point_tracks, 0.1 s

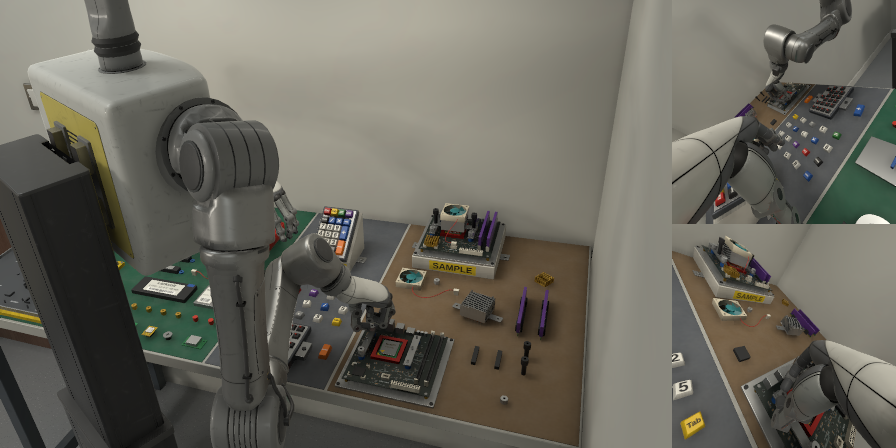R 74 214 1291, 9 86 51, 99 -15 8, 0, tips 18 40 122, 20 63 123, 7 49 68, -11 47 60. L -162 8 1484, 8 86 51, -76 -28 59, 104, tips 9 10 133, 25 -112 135, 7 -113 135, -11 -113 131. Base. Camera 880, -7 -86 -51
0: (367.3, 280.1, 1.230)
1: (366.4, 328.3, 1.291)
2: (376.0, 326.6, 1.292)
3: (0.018, 0.040, 0.122)
4: (0.020, 0.063, 0.123)
5: (0.007, 0.049, 0.068)
6: (-0.011, 0.047, 0.060)
10: (259.3, 180.7, 1.423)
11: (248.5, 219.0, 1.520)
12: (285.1, 233.8, 1.448)
13: (0.009, 0.010, 0.133)
14: (0.025, -0.112, 0.135)
15: (0.007, -0.113, 0.135)
16: (-0.011, -0.113, 0.131)
base: (0.000, 0.000, 0.000)

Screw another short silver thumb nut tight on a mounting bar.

0: (367.4, 279.8, 1.232)
1: (366.5, 327.3, 1.294)
2: (376.2, 327.5, 1.291)
3: (0.022, 0.073, 0.103)
4: (0.026, 0.032, 0.102)
5: (0.007, 0.048, 0.068)
10: (259.5, 180.6, 1.423)
11: (248.7, 219.0, 1.520)
12: (285.3, 233.8, 1.447)
